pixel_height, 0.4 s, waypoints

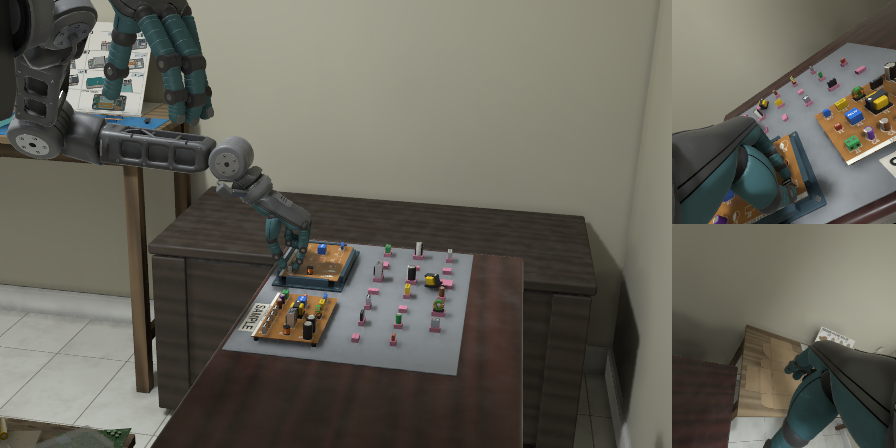R -160 176 814, 0 100 0, 78 0 -62, 96, tips 15 -12 123, 21 106 124, 4 106 125, -13 107 122. L -71 649 1582, 4 100 -1, -99 4 11, 3, tips 15 -33 124, 16 -57 126, 7 -45 62, -10 -43 56. Base. Camera 682, 1 34 94, 100 -2 0

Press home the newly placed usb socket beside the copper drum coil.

R153096506t500500500 L290256045500498504497t500492500i500506500m500501512r500502510 B500501500
